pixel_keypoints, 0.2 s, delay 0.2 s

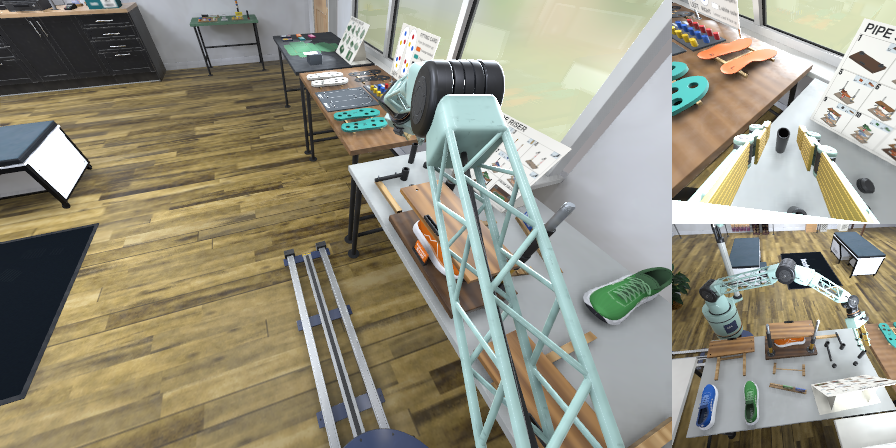R 362 -397 1147, 48 9 88, 74 50 -45, 54. Base. Head 37 48. Camera 731, 0 -67 -74

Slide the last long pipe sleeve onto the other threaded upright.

R571360515570371514584379514 B500500500 E500500
